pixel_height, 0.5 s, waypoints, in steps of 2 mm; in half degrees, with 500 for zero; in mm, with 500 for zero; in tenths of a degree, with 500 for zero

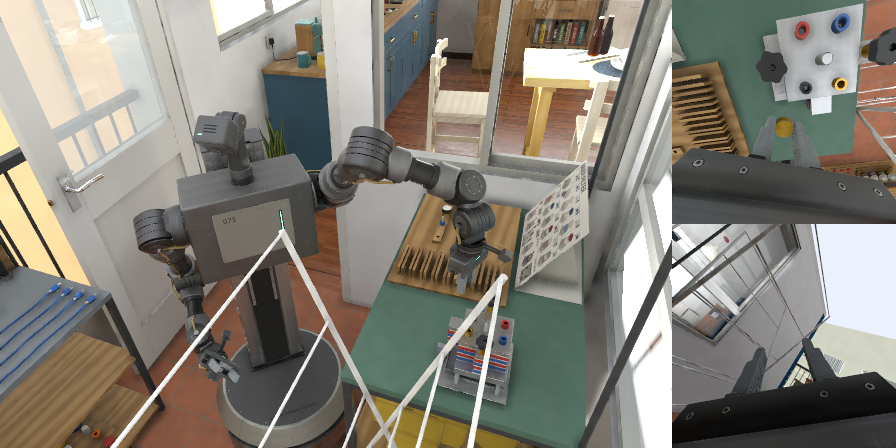R -369 1077 799, 45 -55 -70, -73 -68 7, 50. L 276 866 882, 0 100 1, -70 1 -72, 24. Base. Camera 1862, -4 59 80, 100 6 0

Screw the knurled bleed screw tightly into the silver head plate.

R225372392 L470317489499477500477 B501500500
